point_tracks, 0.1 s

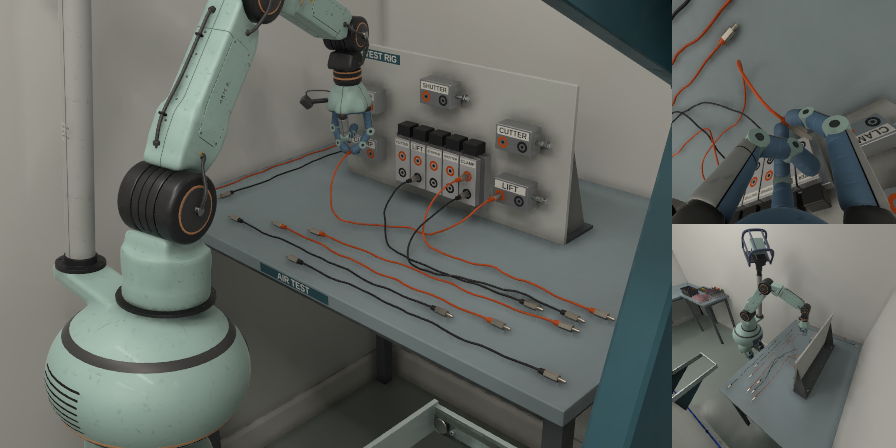R 31 -161 1812, 5 90 44, 36 -43 83, 15, tips 0 27 100, 12 4 144, -7 0 142. Base. Camera 778, -4 -90 -43
0: (347.3, 94.7, 1.759)
1: (346.8, 151.1, 1.798)
2: (352.3, 145.4, 1.827)
3: (0.000, 0.027, 0.100)
4: (0.012, 0.004, 0.144)
5: (-0.007, 0.000, 0.142)
base: (0.000, 0.000, 0.000)

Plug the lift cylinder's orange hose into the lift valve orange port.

0: (358.7, 96.9, 1.742)
1: (359.2, 152.1, 1.790)
2: (363.8, 148.7, 1.805)
3: (0.000, 0.027, 0.099)
4: (0.003, 0.002, 0.141)
5: (0.004, 0.000, 0.137)
